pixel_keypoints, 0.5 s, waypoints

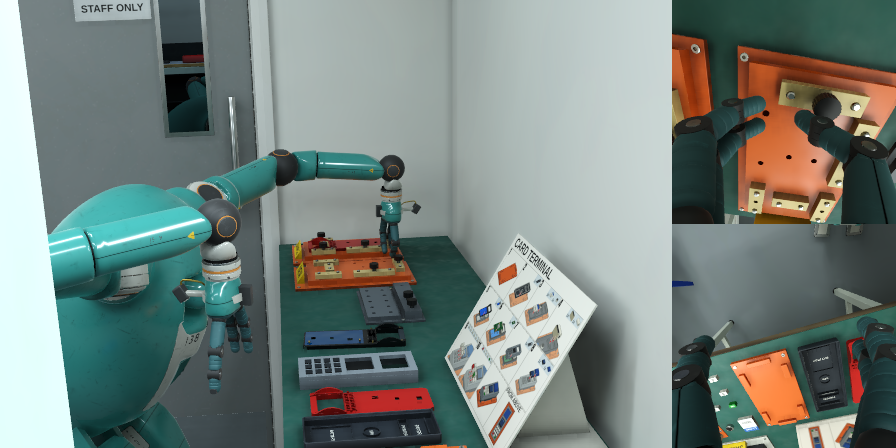R -172 223 1346, 4 96 26, 17 -27 95, 126, tips 0 -75 146, 12 74 147, -12 74 147. L 152 74 2318, 2 95 30, 18 29 -94, 26, tips 0 18 143, 12 -25 146, -12 -25 147. Base. Camera 720, -4 -97 -25

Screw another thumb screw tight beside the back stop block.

R388599501380734500406679500 L567476494570544491564534497t500514503i500501500m500500500 B500500499
